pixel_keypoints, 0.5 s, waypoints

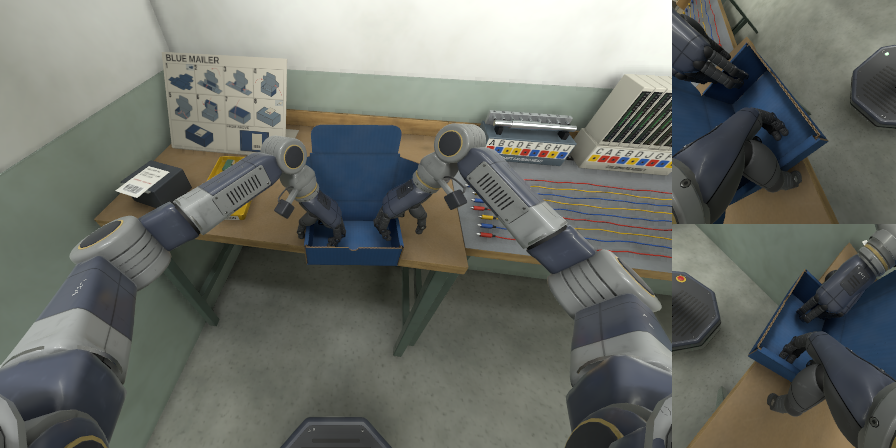R 158 19 646, 24 66 72, -97 13 20, 57, tips 15 11 124, 24 83 125, 7 83 125, -10 40 66, -22 39 60. L -47 36 677, -27 62 74, -96 -24 -14, 57, tips 15 -9 124, 23 -81 125, 6 -82 125, -10 -41 65, -21 -40 59. Base. Head 0 48. Camera 1404, 0 -67 -75

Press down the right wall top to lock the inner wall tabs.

R569455498584509505554512498t500500500i500500500m500500500r500500500l500500500 L492474504465515503494527503t500499500i501499501m500499500l500500500 E500499
